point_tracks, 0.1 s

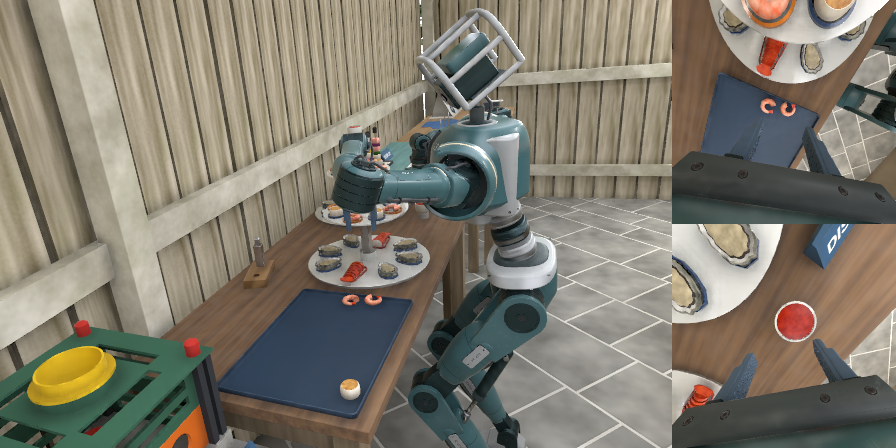R 315 -93 1822, 9 94 34, 92 -21 34, 78. L 65 4 1277, 10 93 36, 97 -2 -22, 54. Base. Camera 1446, -10 -93 -35
0: (419.6, 165.7, 1.782)
1: (409.1, 200.2, 1.805)
2: (432.0, 195.1, 1.839)
10: (356.2, 179.9, 1.234)
11: (374.6, 224.3, 1.268)
12: (346.2, 224.9, 1.285)
base: (0.000, 0.000, 0.000)

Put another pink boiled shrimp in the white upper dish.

0: (419.6, 165.7, 1.782)
1: (409.1, 200.2, 1.805)
2: (431.9, 195.1, 1.839)
10: (352.7, 193.4, 1.195)
11: (371.5, 238.9, 1.230)
12: (342.2, 239.5, 1.245)
